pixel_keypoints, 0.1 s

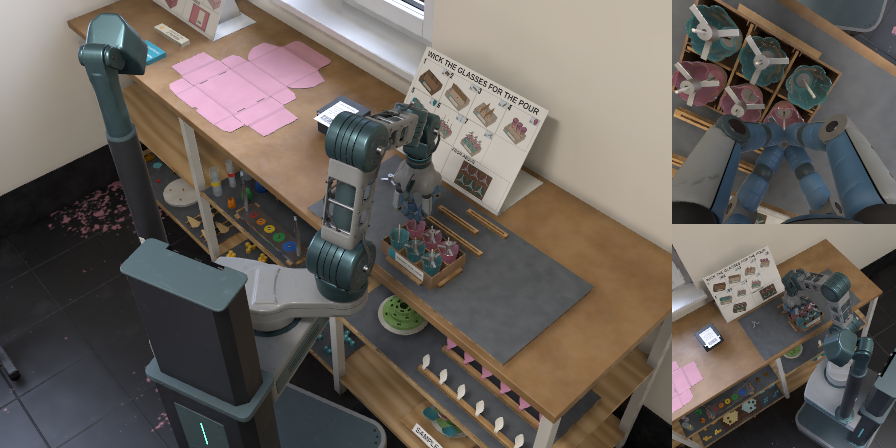R 196 -30 1831, 4 72 70, -40 -63 67, 8, tips 0 -13 157, 14 0 156, 0 13 158, -13 0 157. Base. Camera 1385, -4 -71 -70

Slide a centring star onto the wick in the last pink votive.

R580434507580492508577484506t500510495i487500493m500484491r514500492 B500500500
